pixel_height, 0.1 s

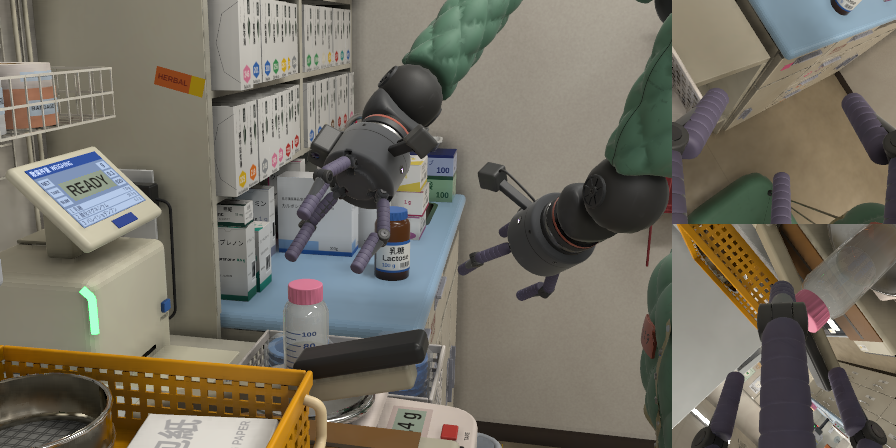R -18 206 727, -43 53 -73, 26 85 46, 77. L 201 286 904, -32 54 78, 29 -73 62, 83. Camera 473, 0 25 97, 100 1 0

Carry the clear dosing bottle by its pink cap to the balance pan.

R338197306500499500503 L497264188500500500500
